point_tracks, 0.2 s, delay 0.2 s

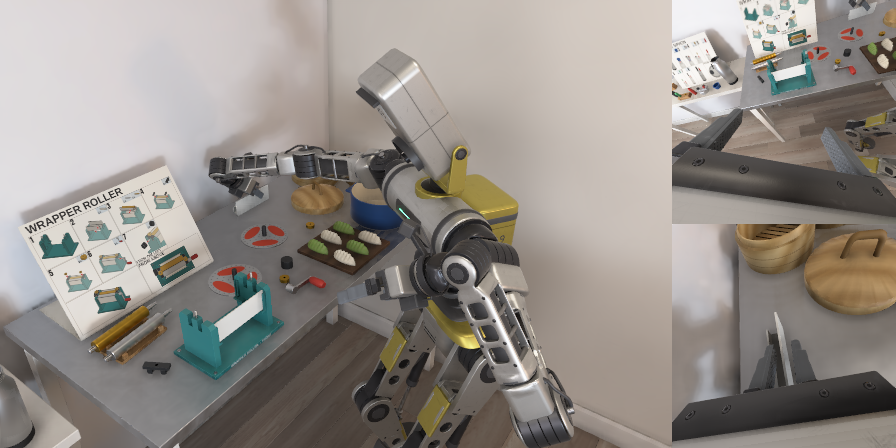R -267 -103 1918, 43 31 85, 80 31 -51, 22. L 57 126 1005, -68 31 67, 71 4 70, 110. Base. Camera 1794, -1 -86 -51
0: (235.0, 178.9, 1.816)
1: (251.0, 190.6, 1.929)
2: (260.2, 194.1, 1.907)
10: (420.1, 277.5, 0.925)
11: (390.9, 292.8, 1.051)
12: (341.1, 296.0, 0.960)
base: (0.000, 0.000, 0.000)

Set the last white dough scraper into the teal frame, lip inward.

0: (235.2, 179.2, 1.818)
1: (253.5, 191.8, 1.925)
2: (257.9, 193.4, 1.914)
10: (420.0, 277.6, 0.925)
11: (390.9, 292.8, 1.051)
12: (341.1, 296.0, 0.960)
